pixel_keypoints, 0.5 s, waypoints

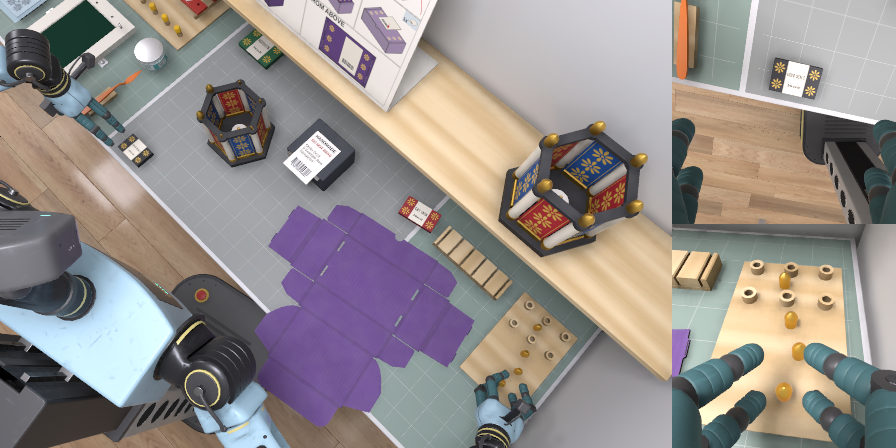R 351 333 1031, 46 -40 79, 80 58 -17, 25, tips 19 -21 131, 19 21 131, -19 21 131, -19 -21 131. L -521 -221 1067, 0 28 96, 85 51 -15, 112, tips 19 66 131, 19 -66 131, -19 -66 131, -19 66 131. Base. Camera 1154, 0 -28 -96

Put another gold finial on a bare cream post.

R657791539661722535676740536i500499500m500500500r500500500 L225297500 B500500500
